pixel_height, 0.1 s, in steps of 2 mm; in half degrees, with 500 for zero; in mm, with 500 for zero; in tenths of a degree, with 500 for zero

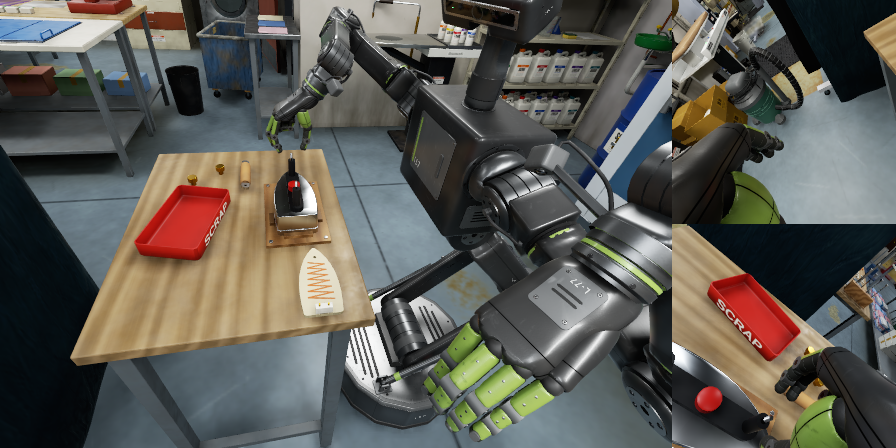R -87 390 745, 1 100 0, -98 1 -19, 44, tips 15 18 124, 23 76 126, 6 76 125, -10 41 66, -21 39 59. L 165 308 154, -1 100 0, 89 1 45, 96, tips 15 12 123, 21 -106 124, 4 -106 125, -13 -107 122, -28 -104 102. Base. Camera 1406, 4 65 76, 100 -6 0

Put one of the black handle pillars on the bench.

R290150501499500501491t500504500i500494500m500495500r500500500l501500499 L481364549 B500500500
